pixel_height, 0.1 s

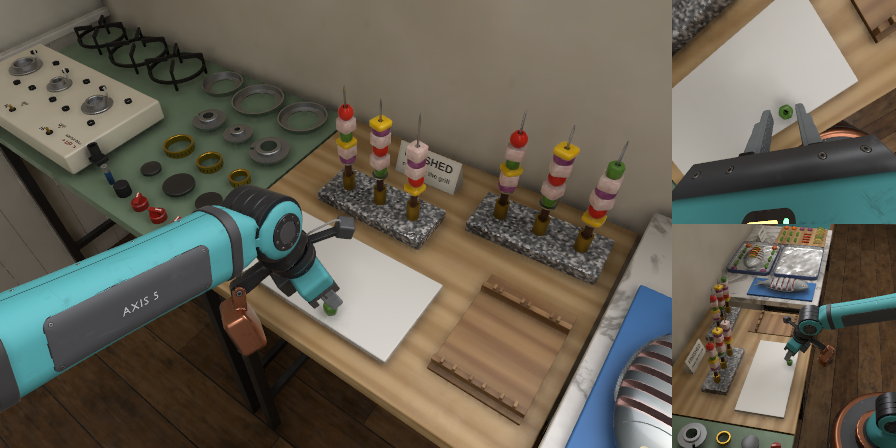R -51 670 483, 31 93 18, 50 0 -86, 32. Camera 737, -4 73 69, 100 6 0

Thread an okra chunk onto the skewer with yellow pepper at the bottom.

R327301040500500500497
